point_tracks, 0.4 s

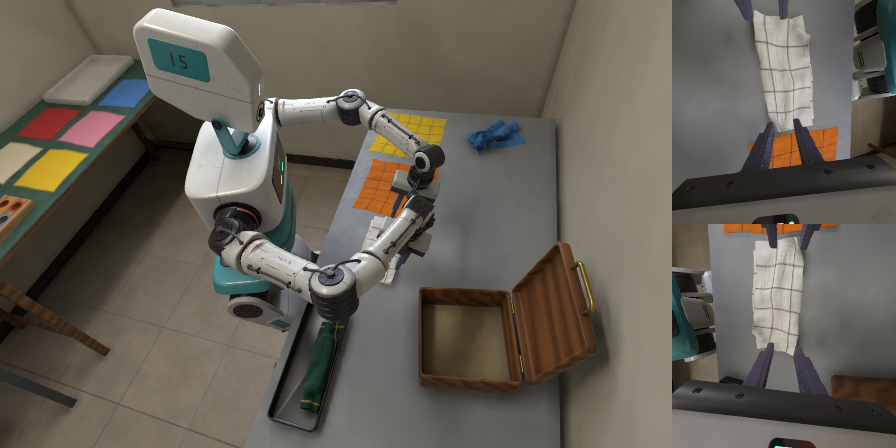R 156 107 1138, -14 53 84, 92 38 -9, 37. L 202 -28 1244, -16 55 82, -95 -31 2, 35. Base. Camera 1052, -15 -62 -77
0: (401.0, 239.7, 1.037)
1: (380.2, 256.5, 1.140)
2: (398.8, 264.3, 1.135)
10: (411.7, 190.4, 1.146)
11: (391.3, 211.4, 1.245)
12: (408.1, 216.8, 1.243)
base: (0.000, 0.000, 0.000)

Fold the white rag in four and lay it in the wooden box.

0: (398.7, 236.3, 1.028)
1: (380.0, 251.4, 1.137)
2: (399.2, 263.3, 1.122)
10: (409.1, 177.5, 1.136)
11: (390.8, 200.9, 1.236)
12: (409.4, 205.8, 1.231)
